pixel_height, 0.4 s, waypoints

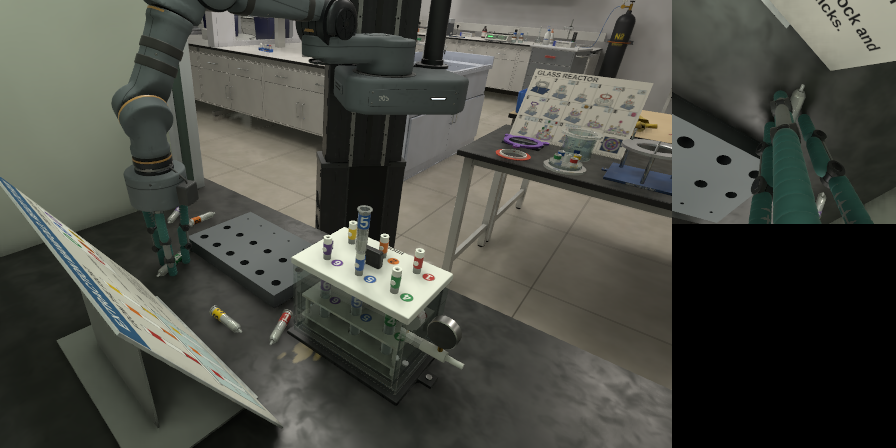R -301 469 676, 1 100 3, -73 3 -68, 34. Camera 485, 2 48 88, 100 -5 0

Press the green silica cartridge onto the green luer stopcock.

R173260016500500500466
